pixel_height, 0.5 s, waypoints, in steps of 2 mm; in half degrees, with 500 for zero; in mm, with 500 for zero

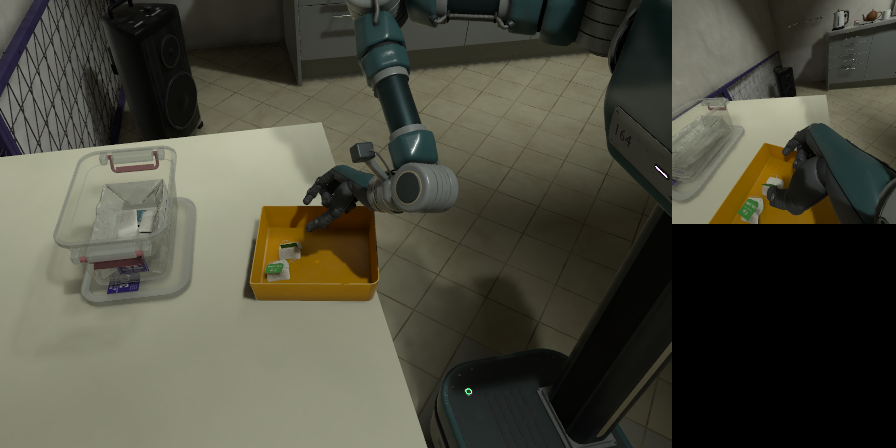R -41 584 635, -73 68 -9, -12 0 99, 32, tips 15 14 124, 15 79 125, 6 44 74, -10 40 65, -21 39 59. Camera 1432, 0 69 72, 100 0 0

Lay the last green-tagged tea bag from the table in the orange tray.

R332184451500500500501t500500500i500500500m500500500r500501499l501500500
